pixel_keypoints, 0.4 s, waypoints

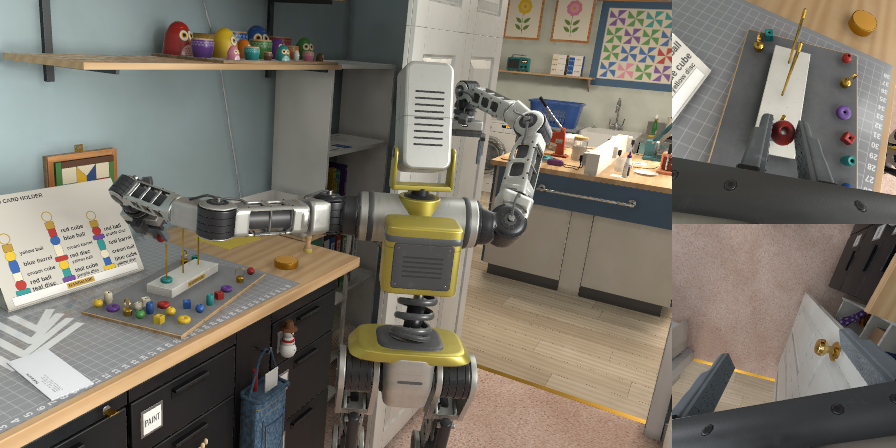R 384 -204 1913, -7 96 29, -100 -7 -1, 110. L -477 31 1665, 18 55 82, 94 16 -32, 24. Base. Camera 719, 7 -96 -29

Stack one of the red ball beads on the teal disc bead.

R626344500 L311484516333521517327519513 B500500500
